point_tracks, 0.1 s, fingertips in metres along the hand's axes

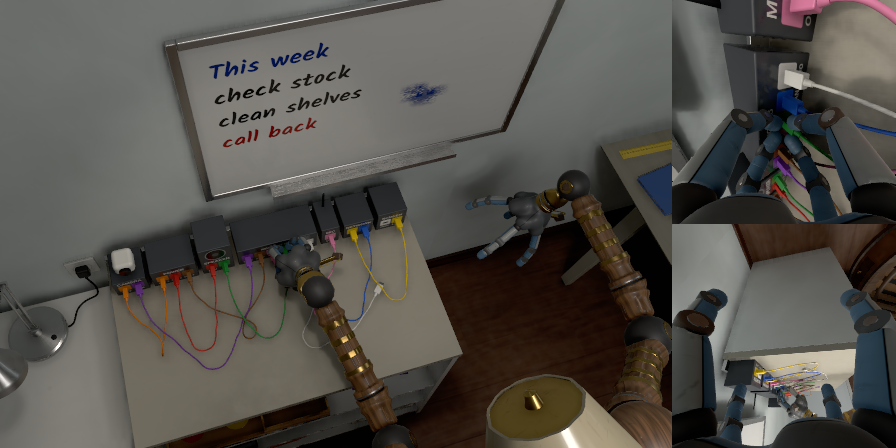R 462 28 1893, -53 45 71, -51 50 -70, 195, tips 0 -110 179, 109 0 179, 0 109 179, -109 0 179. L -144 81 1879, -35 -31 88, 81 38 45, 18, tips 0 20 176, 17 1 175, 0 -18 176, -19 -4 177. Base. Camera 1755, 4 -47 -88
0: (526.0, 213.5, 1.807)
1: (507.3, 214.2, 1.968)
2: (482.0, 252.7, 1.818)
3 thumb: (0.000, -0.110, 0.179)
4 index: (0.109, 0.000, 0.179)
5 middle: (0.000, 0.109, 0.179)
6 ring: (-0.109, 0.000, 0.179)
10: (297.4, 266.8, 1.773)
11: (290.4, 253.7, 1.887)
12: (279.3, 249.0, 1.870)
13 thumb: (0.000, 0.020, 0.176)
14 index: (0.017, 0.001, 0.175)
15 middle: (0.000, -0.018, 0.176)
16 ring: (-0.019, -0.004, 0.177)
base: (0.000, 0.000, 0.000)

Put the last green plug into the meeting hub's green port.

0: (526.1, 213.6, 1.807)
1: (507.3, 214.3, 1.968)
2: (482.0, 252.8, 1.818)
10: (298.1, 266.8, 1.765)
11: (293.8, 254.8, 1.884)
12: (276.9, 247.6, 1.858)
13 thumb: (0.000, 0.031, 0.180)
14 index: (0.027, 0.000, 0.179)
15 middle: (0.000, -0.027, 0.179)
16 ring: (-0.030, 0.001, 0.180)
